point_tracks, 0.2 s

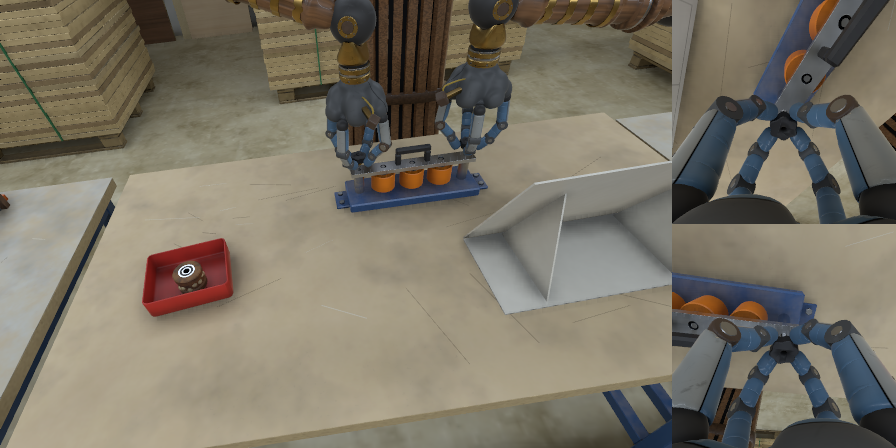R 50 -149 858, 8 72 69, -86 -30 41, 28, tips 0 -24 177, 23 0 177, 0 24 177, -24 0 178. L 297 -184 867, 8 72 69, -99 -4 15, 28, tips 0 23 178, 24 0 178, 0 -25 178, -24 0 178. Base. Camera 612, -8 -72 -69
0: (355.1, 106.3, 0.775)
1: (366.8, 158.7, 0.848)
2: (347.8, 153.7, 0.868)
3: (0.000, -0.024, 0.177)
4: (0.023, 0.000, 0.177)
5: (0.000, 0.024, 0.177)
6: (-0.024, 0.000, 0.178)
10: (475.6, 90.8, 0.784)
11: (455.2, 141.5, 0.871)
12: (477.2, 141.6, 0.864)
13: (0.000, 0.023, 0.178)
14: (0.024, 0.000, 0.178)
15: (0.000, -0.025, 0.178)
16: (-0.024, 0.000, 0.178)
base: (0.000, 0.000, 0.000)

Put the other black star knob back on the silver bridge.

0: (354.9, 108.3, 0.779)
1: (363.5, 159.4, 0.855)
2: (350.6, 156.0, 0.868)
3: (0.000, -0.008, 0.168)
4: (0.000, -0.002, 0.164)
5: (0.001, 0.001, 0.164)
6: (0.000, 0.001, 0.164)
10: (475.1, 93.0, 0.787)
11: (458.3, 143.3, 0.873)
12: (473.2, 143.4, 0.868)
13: (0.000, 0.011, 0.171)
14: (0.005, 0.000, 0.168)
15: (0.000, -0.006, 0.168)
16: (-0.005, 0.000, 0.168)
